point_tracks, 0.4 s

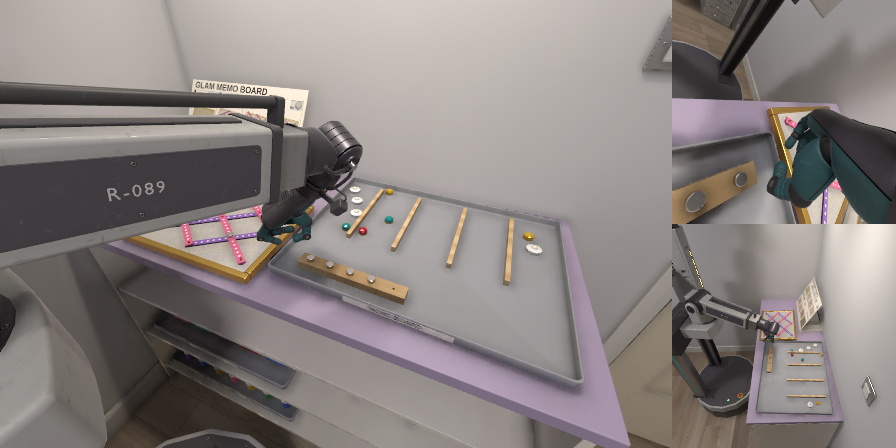R -100 39 635, 3 67 74, -98 17 -12, 7, tips 18 29 104, 18 66 105, 6 36 86, -9 31 78, -18 32 70. Base. Camera 458, -1 -81 -58
0: (277.3, 199.4, 0.546)
1: (293.3, 240.4, 0.637)
2: (280.3, 242.7, 0.633)
3: (0.018, 0.029, 0.104)
4: (0.018, 0.066, 0.105)
5: (0.006, 0.036, 0.086)
6: (-0.009, 0.031, 0.078)
7: (-0.018, 0.032, 0.070)
base: (0.000, 0.000, 0.000)

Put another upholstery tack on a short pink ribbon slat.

0: (326.5, 218.8, 0.504)
1: (337.7, 254.2, 0.601)
2: (324.0, 255.0, 0.602)
3: (0.017, 0.029, 0.104)
4: (0.017, 0.066, 0.105)
6: (-0.009, 0.031, 0.077)
